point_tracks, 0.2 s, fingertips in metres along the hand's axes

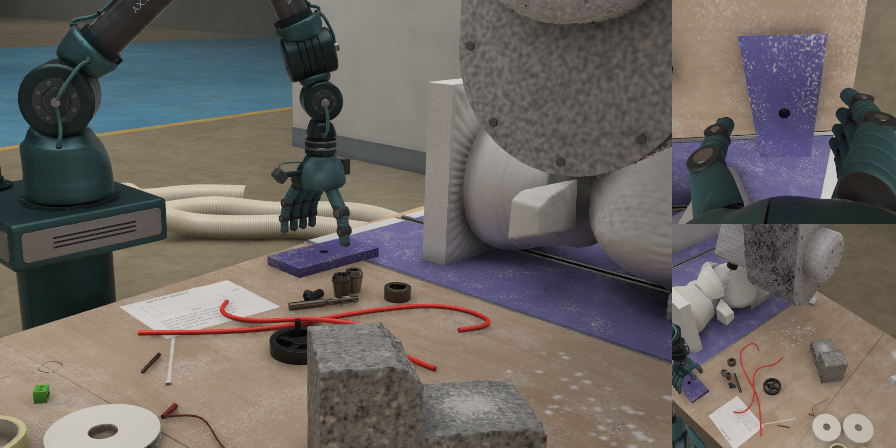R -30 10 1582, -1 96 28, -65 -22 73, 119, tips 0 -70 144, 35 68 147, 12 68 147, -12 68 147, -35 68 147. Camera 512, 1 -96 -28
0: (319.7, 166.7, 1.548)
1: (343.4, 236.4, 1.531)
2: (297.0, 220.3, 1.632)
3 thumb: (0.000, -0.070, 0.144)
4 index: (0.035, 0.068, 0.147)
5 middle: (0.012, 0.068, 0.147)
6 ring: (-0.012, 0.068, 0.147)
7 little: (-0.035, 0.068, 0.147)

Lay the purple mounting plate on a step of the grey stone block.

0: (322.7, 181.5, 1.564)
1: (346.2, 250.5, 1.546)
2: (300.3, 233.8, 1.648)
3 thumb: (0.000, -0.069, 0.144)
4 index: (0.035, 0.068, 0.146)
5 middle: (0.012, 0.068, 0.146)
6 ring: (-0.012, 0.068, 0.146)
7 little: (-0.035, 0.068, 0.146)
